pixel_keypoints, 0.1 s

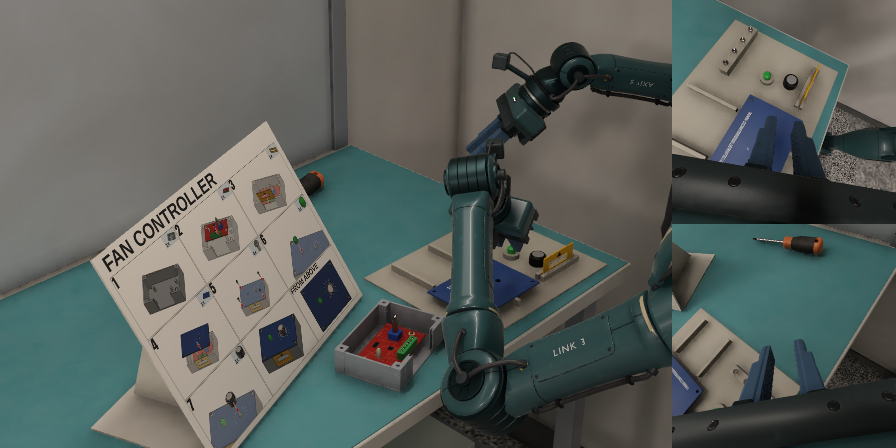R 231 -119 1845, -69 63 35, 0 -49 87, 24. L 252 23 1636, 35 39 85, 85 24 -47, 18. Base. Camera 1783, -2 -87 -49

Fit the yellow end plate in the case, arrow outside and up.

R692319500639400500637383500 L670461526707520518686508521 B500500500
